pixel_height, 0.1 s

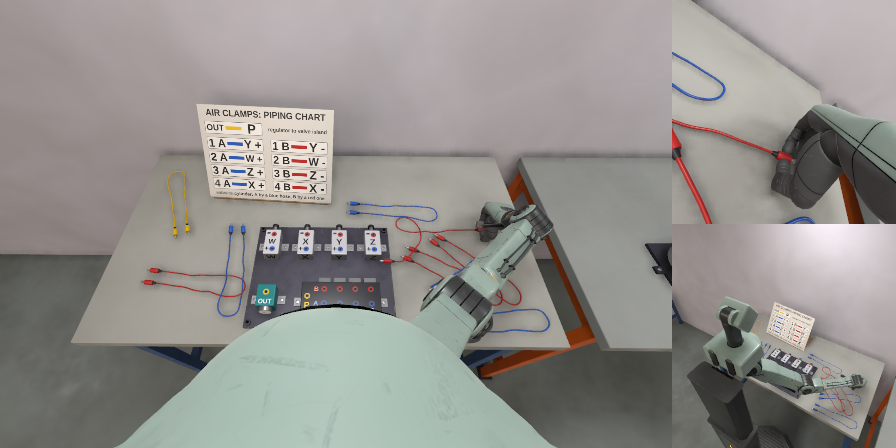R 475 824 527, 0 100 0, 23 0 97, 2, tips 23 40 128, 25 69 130, 8 53 88, -13 48 78. Base. Head 0 56. Camera 822, 0 83 56, 100 0 0

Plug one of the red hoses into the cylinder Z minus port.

R481230000500500500498t501508497i502492497m500500496r500500496 B500500500
